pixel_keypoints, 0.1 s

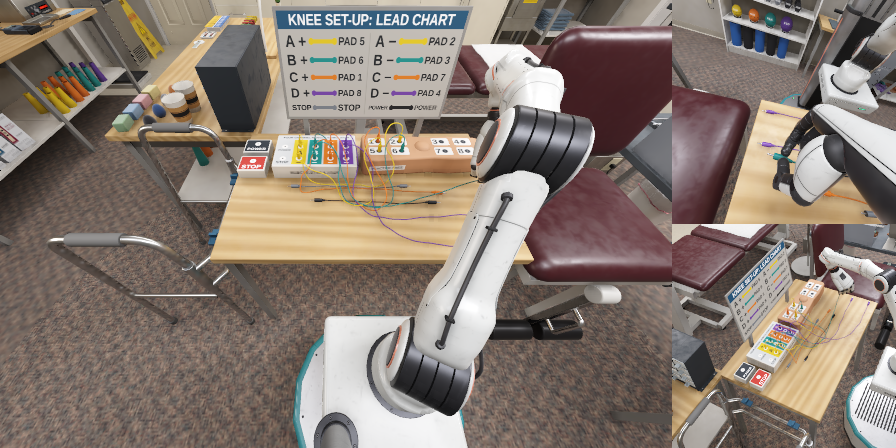R 490 -128 743, 32 44 84, -24 89 -38, 0, tips 24 54 155, 26 79 157, 9 64 89, -14 61 80, -31 59 72. Base. Head 0 54. Camera 625, 0 -58 -81

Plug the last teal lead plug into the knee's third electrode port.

R672387478657422489656430491t502519489i504481488m500500501r500500500l501500500 B500500500
